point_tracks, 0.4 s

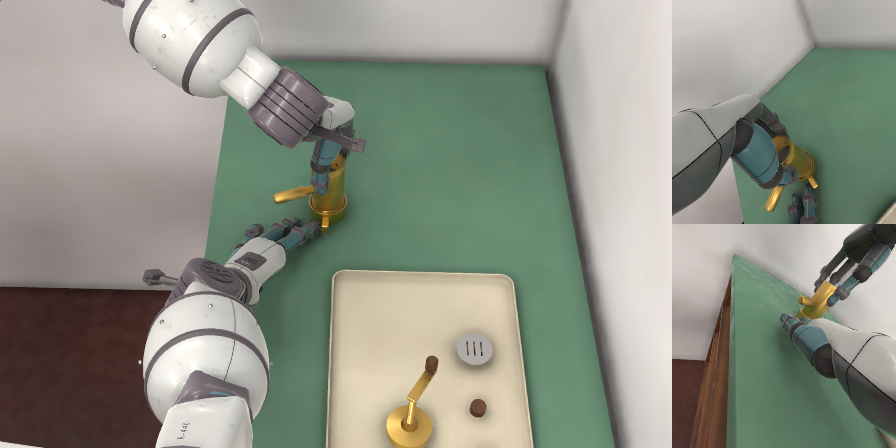R -114 110 1429, 9 49 87, 53 -76 38, 36, tips 73 128 92, 37 178 119, 6 190 126. L -10 -90 1416, -2 64 77, -32 73 -61, 43, tips 22 -20 153, 31 -84 155, 6 -83 154. Base. Camera 1937, 1 -63 -77
0: (250.9, 257.2, 1.325)
1: (254.1, 305.6, 1.418)
2: (273.4, 278.1, 1.439)
3: (0.073, 0.128, 0.092)
4: (0.037, 0.178, 0.119)
5: (0.006, 0.190, 0.126)
10: (329.7, 110.4, 1.324)
11: (322.0, 180.2, 1.397)
12: (335.0, 152.5, 1.435)
13: (0.022, -0.020, 0.153)
14: (0.031, -0.084, 0.155)
15: (0.006, -0.083, 0.154)
base: (0.000, 0.000, 0.000)

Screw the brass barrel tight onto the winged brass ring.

0: (251.8, 257.6, 1.329)
1: (254.0, 306.4, 1.421)
2: (272.4, 280.9, 1.442)
5: (0.005, 0.183, 0.133)
10: (330.9, 113.1, 1.324)
11: (315.5, 172.8, 1.410)
12: (343.5, 163.9, 1.424)
13: (0.023, -0.050, 0.147)
14: (0.029, -0.063, 0.149)
15: (0.007, -0.074, 0.151)
